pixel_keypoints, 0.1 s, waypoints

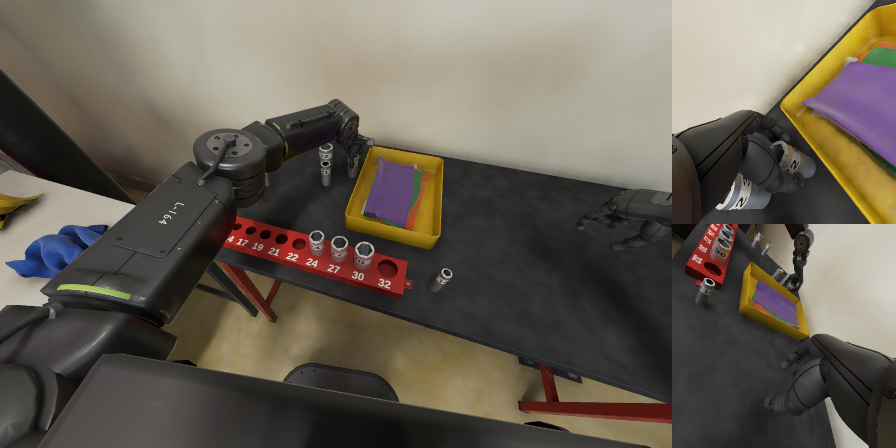R 465 19 396, 11 54 83, -61 -63 49, 25, tips 12 13 105, 13 66 105, 5 37 62, -8 34 56, -18 33 50. L 59 -202 714, 1 62 79, -38 73 -57, 43, tips 12 -12 104, 20 -67 105, 5 -67 105, -9 -34 55, -18 -33 50. Base. Head 8 52. Camera 503, 0 -61 -79

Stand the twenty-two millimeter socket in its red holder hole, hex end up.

R839447497774525502748504495t500500500i500500500m500500500r500500499l500500500 L520350500515411504521397496t500497500i500502500m500503500r500500499l499500499 B500500500 E500500
